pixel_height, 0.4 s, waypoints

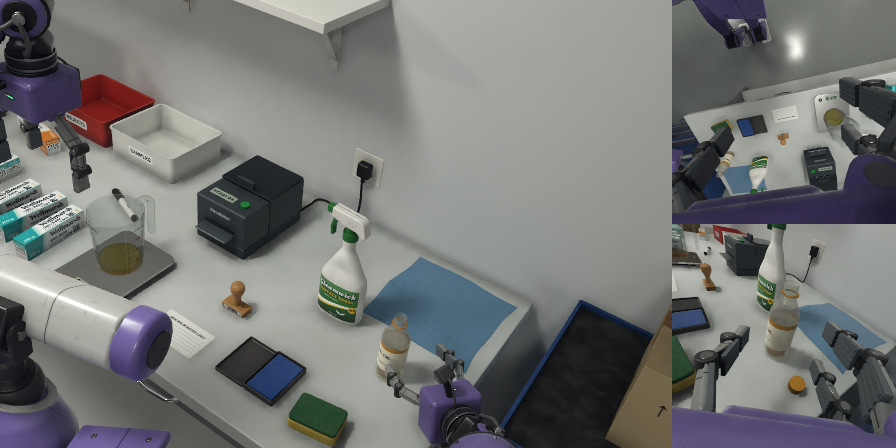R 249 955 858, -27 31 91, 96 0 28, 88. L -358 596 866, 0 100 0, -82 0 57, 128. Camera 1071, 6 60 80, 99 -11 0

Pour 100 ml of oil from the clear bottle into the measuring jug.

R422367141500499500500 L049170476
